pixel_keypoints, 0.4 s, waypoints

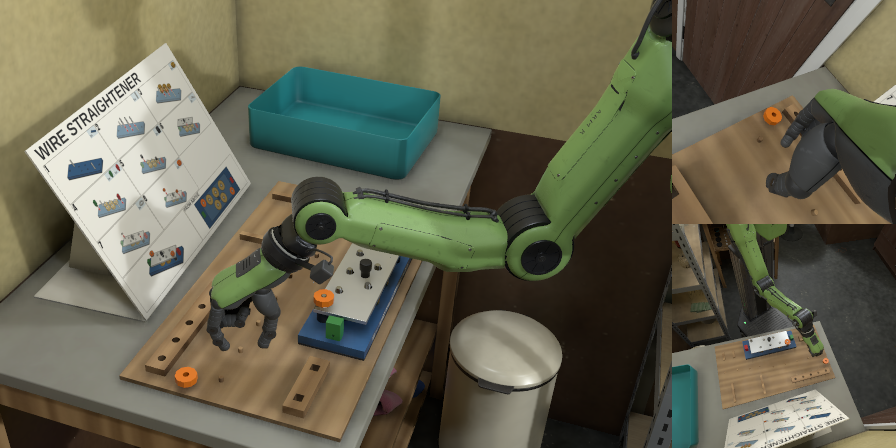R -125 159 1118, -1 83 55, -100 5 -8, 22, tips 15 21 124, 16 73 125, 6 44 74, -10 40 66. Base. Camera 808, 2 -83 -55

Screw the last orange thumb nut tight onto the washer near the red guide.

R340606483366708485331713483t500500500i500500500m499500500r500500500 B500500500
